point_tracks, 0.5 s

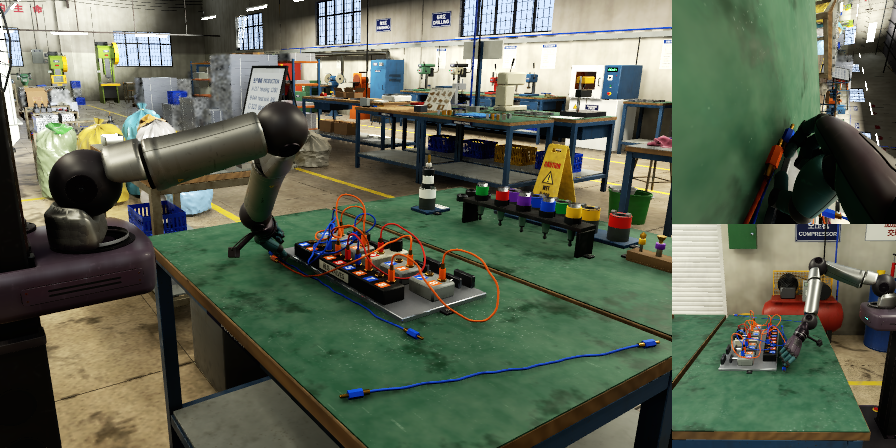R -147 88 1519, 56 61 55, -55 -22 81, 9, tips 17 30 106, 18 64 107, 6 43 74, -10 40 66, -22 40 60. Base. Camera 510, 0 -96 -27
0: (253.4, 228.7, 1.452)
1: (284.1, 256.6, 1.507)
2: (279.2, 253.8, 1.530)
3: (0.017, 0.030, 0.106)
4: (0.018, 0.064, 0.107)
5: (0.006, 0.043, 0.074)
6: (-0.010, 0.040, 0.066)
7: (-0.022, 0.040, 0.060)
base: (0.000, 0.000, 0.000)

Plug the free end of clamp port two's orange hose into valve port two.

0: (242.3, 234.1, 1.438)
1: (273.6, 262.3, 1.492)
2: (268.8, 259.3, 1.516)
3: (0.017, 0.029, 0.106)
4: (0.017, 0.065, 0.108)
5: (0.006, 0.044, 0.074)
